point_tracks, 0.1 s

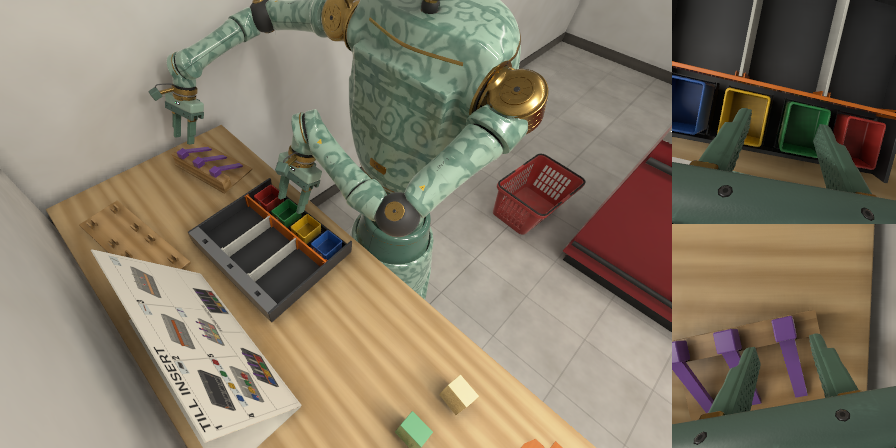R -465 -267 1143, -23 82 53, -83 -45 33, 48. L -117 -60 981, -26 76 59, -73 -56 40, 60. Base. Camera 857, 2 -61 -79
0: (183.6, 96.5, 1.079)
1: (190.9, 139.8, 1.131)
2: (175.3, 131.5, 1.154)
10: (299.8, 160.9, 0.910)
11: (280.4, 192.3, 0.997)
12: (301.1, 208.6, 0.965)
base: (0.000, 0.000, 0.000)

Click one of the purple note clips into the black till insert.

0: (183.7, 96.4, 1.082)
1: (191.0, 139.5, 1.134)
2: (175.5, 131.2, 1.157)
10: (313.2, 172.7, 0.872)
11: (292.1, 204.5, 0.959)
12: (314.1, 221.8, 0.926)
